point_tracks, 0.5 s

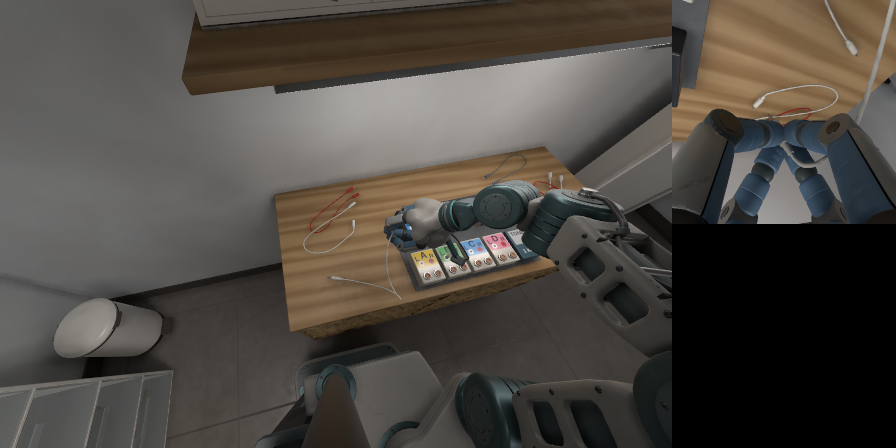R 148 19 579, -46 19 87, -87 -29 -40, 5, tips 0 -12 155, 12 0 158, 0 12 157, -11 0 158. Base. Head 78 60. Camera 698, 0 -50 -87
0: (430.8, 221.1, 0.475)
1: (396.0, 231.8, 0.584)
2: (388.6, 229.1, 0.574)
3: (0.000, -0.012, 0.155)
4: (0.012, 0.000, 0.158)
5: (0.000, 0.012, 0.157)
6: (-0.011, 0.000, 0.158)
base: (0.000, 0.000, 0.000)
head: (1.363, 1.048)

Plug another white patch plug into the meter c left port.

0: (457.6, 197.7, 0.540)
1: (419.1, 216.4, 0.638)
2: (414.3, 212.9, 0.631)
3: (0.000, 0.015, 0.136)
4: (-0.033, 0.000, 0.119)
5: (0.000, -0.032, 0.119)
6: (0.033, 0.000, 0.118)
